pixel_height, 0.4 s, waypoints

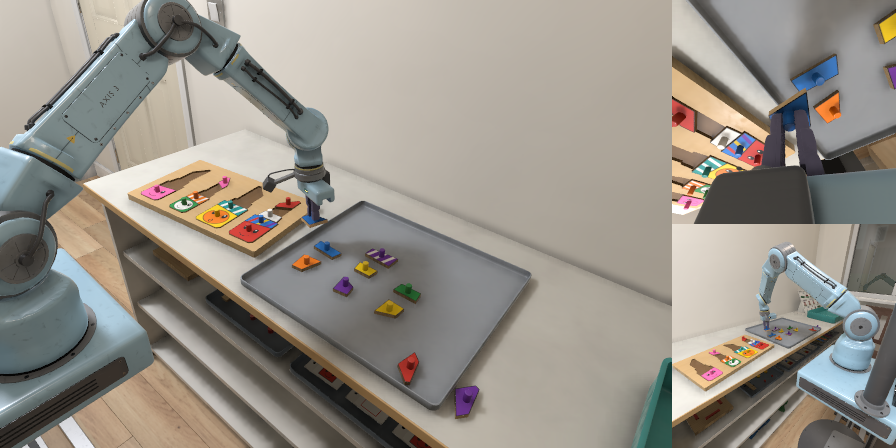R -34 549 880, 7 100 -5, 48 -8 -87, 11. Base. Camera 637, 2 55 83, 100 -4 0

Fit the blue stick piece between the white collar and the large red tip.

R283192086495459500489 B500500500
